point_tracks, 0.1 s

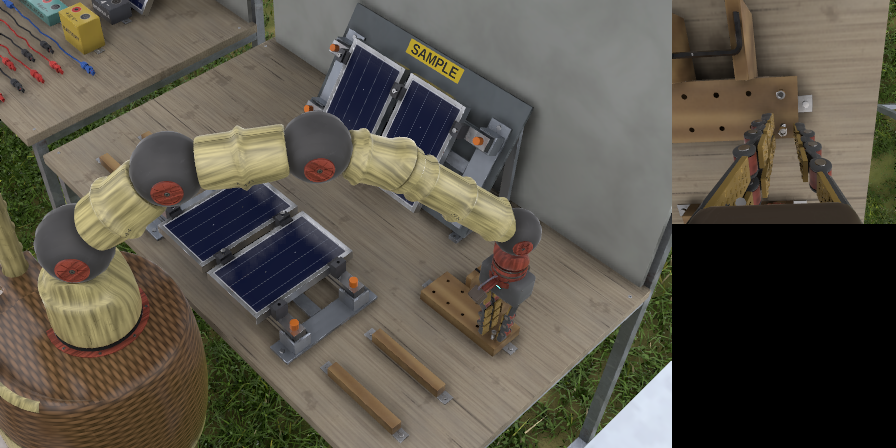R 313 202 1749, -1 68 73, 67 55 -51, 22. Base. Camera 1475, 0 -69 -73
0: (503.5, 287.7, 1.661)
1: (486.6, 319.8, 1.760)
2: (502.9, 332.8, 1.739)
base: (0.000, 0.000, 0.000)

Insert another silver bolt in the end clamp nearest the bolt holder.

0: (502.9, 288.7, 1.664)
1: (486.4, 320.8, 1.762)
2: (502.3, 333.6, 1.742)
